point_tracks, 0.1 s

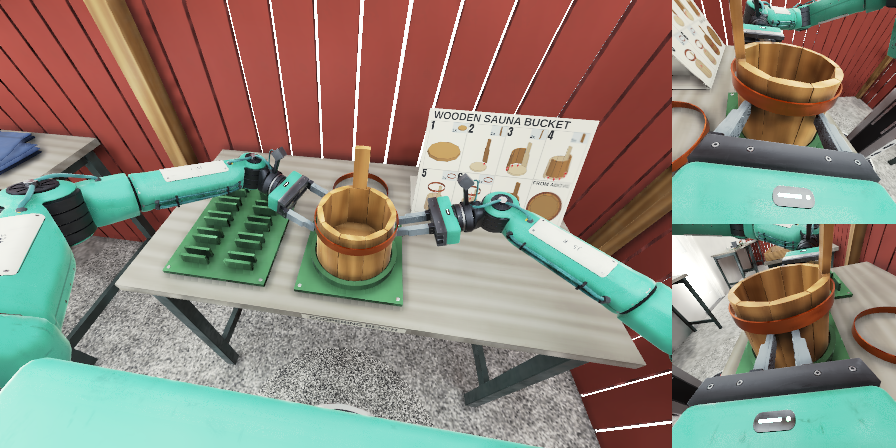R 150 5 620, -96 14 22, 5 -73 68, 24. L -35 -31 652, 86 50 -10, -45 67 -59, 94. Base. Camera 1388, 0 -67 -74
0: (452.9, 217.4, 0.593)
1: (399.7, 232.1, 0.606)
2: (397.5, 218.4, 0.635)
10: (280.0, 187.1, 0.664)
11: (309.0, 226.2, 0.618)
12: (331.4, 196.7, 0.686)
base: (0.000, 0.000, 0.000)

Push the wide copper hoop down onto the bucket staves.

0: (450.7, 222.9, 0.607)
1: (398.8, 237.1, 0.619)
2: (396.7, 223.4, 0.649)
10: (280.7, 192.4, 0.678)
11: (309.2, 230.9, 0.633)
12: (331.1, 201.5, 0.700)
